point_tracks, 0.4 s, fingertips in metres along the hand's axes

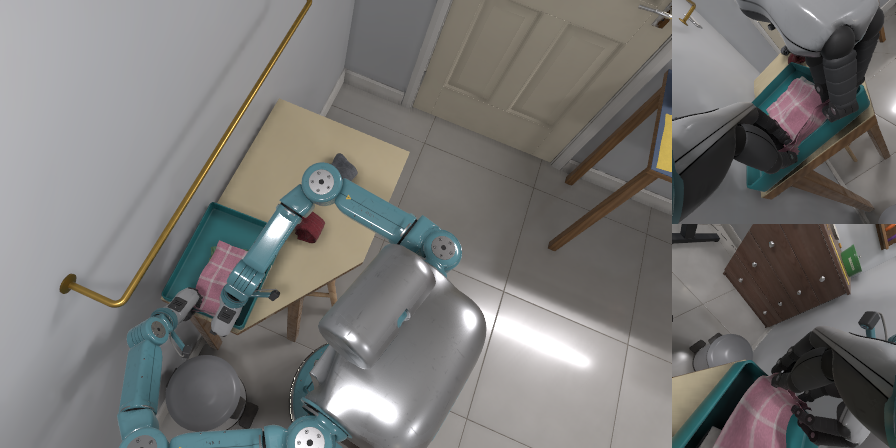R -294 253 1335, -27 16 95, -44 86 -27, 0, tips 14 40 125, 22 52 126, 4 53 125. L -381 226 1360, -5 31 95, -37 88 -30, 4, tips 15 -38 124, 21 -57 126, 4 -57 125. Base. Camera 2213, 10 -40 -91
0: (226.2, 320.3, 1.222)
1: (225.0, 316.0, 1.338)
2: (221.3, 323.0, 1.333)
3 thumb: (0.014, 0.040, 0.125)
4 index: (0.022, 0.052, 0.126)
5 middle: (0.004, 0.053, 0.125)
10: (182.2, 300.0, 1.246)
11: (190.6, 311.6, 1.356)
12: (194.7, 303.2, 1.363)
13 thumb: (0.015, -0.038, 0.124)
14 index: (0.021, -0.057, 0.126)
15 middle: (0.004, -0.057, 0.125)
base: (0.000, 0.000, 0.000)

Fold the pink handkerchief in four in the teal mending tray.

0: (226.2, 320.4, 1.221)
1: (225.1, 316.1, 1.338)
2: (221.3, 323.0, 1.333)
3 thumb: (0.016, 0.055, 0.120)
4 index: (0.021, 0.043, 0.122)
5 middle: (0.004, 0.049, 0.123)
10: (182.0, 299.6, 1.242)
11: (190.7, 310.5, 1.353)
12: (194.2, 303.5, 1.359)
13 thumb: (0.015, -0.037, 0.124)
14 index: (0.021, -0.049, 0.125)
15 middle: (0.004, -0.052, 0.125)
